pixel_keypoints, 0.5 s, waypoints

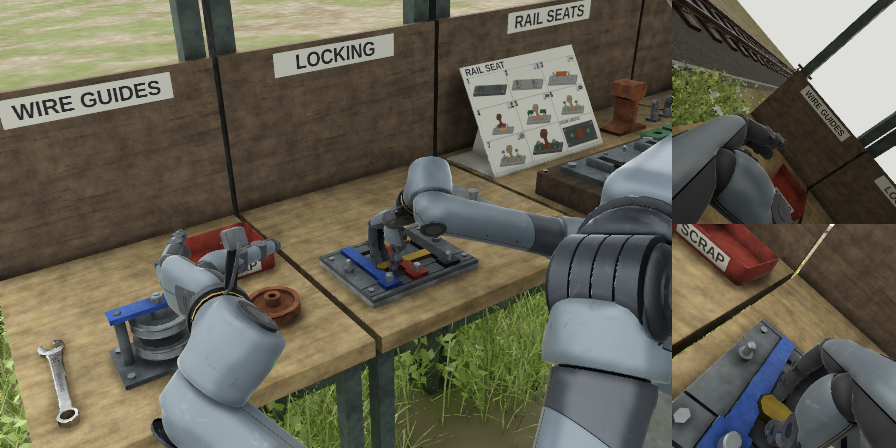R 101 72 1251, 7 90 44, -55 -33 76, 18, tips 17 29 123, 25 65 124, 6 64 124, -14 43 57. L -134 27 761, 29 -34 89, 95 -1 -31, 96, tips 17 13 122, 29 -106 124, 6 -107 125, -18 -107 121. Base. Camera 663, -6 -89 -44

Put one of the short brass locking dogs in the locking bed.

R550450491561542486544527496t500490500i501511500m500511500r500498504 L335599500 B500500500
